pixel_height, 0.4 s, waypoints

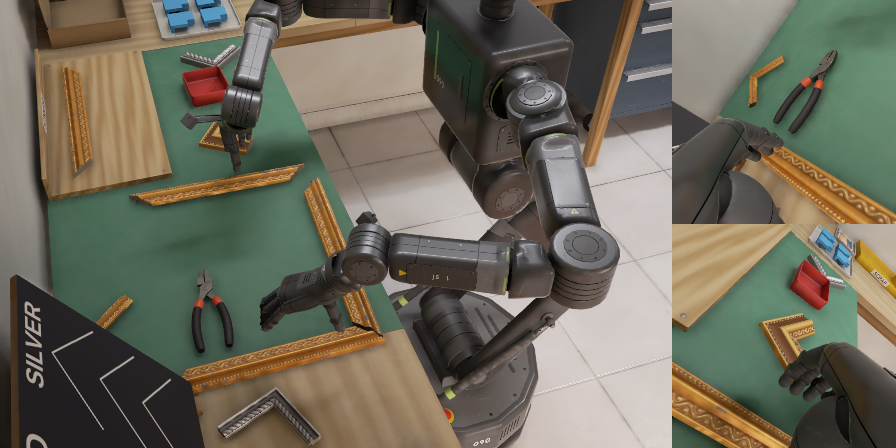R -225 1030 1311, 0 100 0, -28 0 96, 61, tips 15 9 124, 21 85 125, 4 84 125, -13 85 122, -28 87 109. L -54 1001 829, 0 100 0, 98 0 -21, 96, tips 15 12 123, 21 -106 124, 4 -107 125, -13 -107 122, -28 -103 103. Base. Camera 1109, 0 69 73, 100 0 0

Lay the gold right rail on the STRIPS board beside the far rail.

R236180014499501500499t500500500i500500500m500500500r500500500l500501501 L304319108t500500500i500500500m500500500r500500500l500499500 B500500500
